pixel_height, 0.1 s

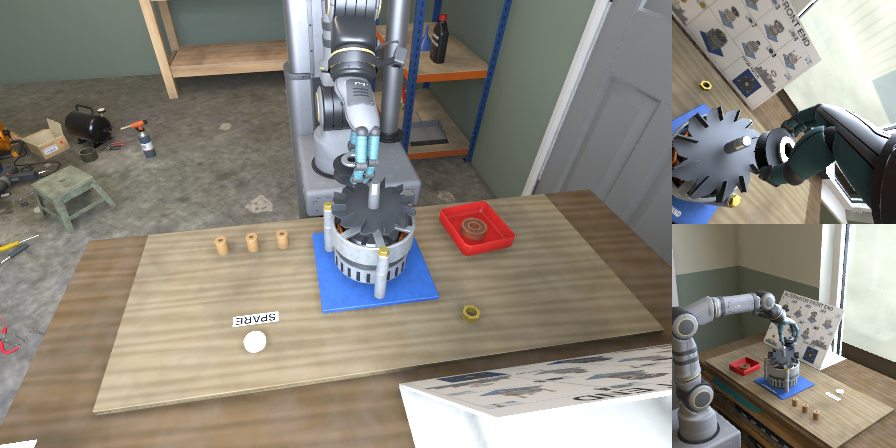R 25 305 462, -13 99 -6, 15 -4 -99, 44, tips 13 8 104, 20 64 105, 5 65 105. Base. Camera 527, -1 67 74, 100 1 0

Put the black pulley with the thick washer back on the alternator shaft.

R377163220500500500485t501519498i499491499m500490497 B500500500
